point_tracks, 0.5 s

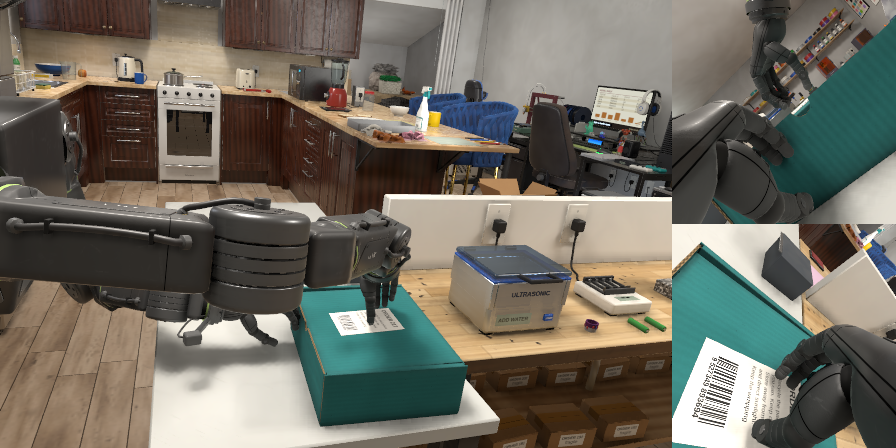R 62 150 885, 2 93 36, 7 -36 93, 39, tips 14 13 105, 18 64 105, 3 65 105, -11 65 102, -23 66 92. L -93 191 895, 58 70 41, -78 63 2, 35, tips 13 -16 105, 18 -62 105, 3 -65 106, -11 -63 102, -23 -64 92. Base. Camera 1302, 9 -95 -31
0: (371.0, 245.9, 0.842)
1: (370.5, 317.9, 0.858)
2: (370.6, 300.5, 0.913)
3: (0.014, 0.013, 0.105)
4: (0.018, 0.064, 0.105)
5: (0.003, 0.065, 0.105)
6: (-0.011, 0.065, 0.102)
7: (-0.023, 0.066, 0.092)
10: (237.1, 286.9, 0.846)
11: (270.0, 341.0, 0.896)
12: (294.1, 321.4, 0.895)
13: (0.013, -0.016, 0.105)
14: (0.018, -0.062, 0.105)
15: (0.003, -0.065, 0.106)
16: (-0.011, -0.063, 0.102)
17: (-0.023, -0.064, 0.092)
base: (0.000, 0.000, 0.000)

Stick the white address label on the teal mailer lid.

0: (364.3, 252.3, 0.843)
1: (363.6, 323.9, 0.860)
2: (364.1, 306.4, 0.913)
3: (0.012, 0.014, 0.104)
6: (-0.011, 0.064, 0.102)
10: (237.4, 287.0, 0.847)
11: (270.4, 340.9, 0.896)
12: (294.1, 321.8, 0.895)
15: (0.003, -0.064, 0.105)
17: (-0.023, -0.065, 0.092)
